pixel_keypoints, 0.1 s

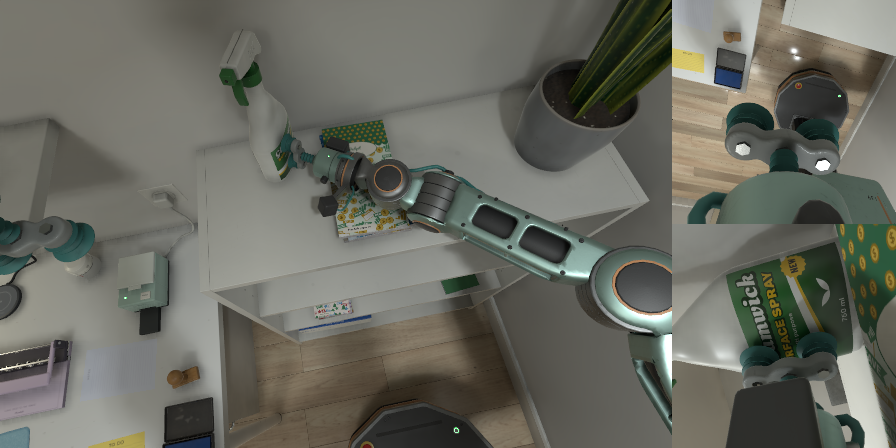R -82 -128 611, -89 -35 29, 12 42 90, 0. L -227 19 268, 6 40 91, 98 -20 2, 40. Camera 1620, -6 -40 -91

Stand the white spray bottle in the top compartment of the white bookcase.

R509418504448383504450393504 L081402497
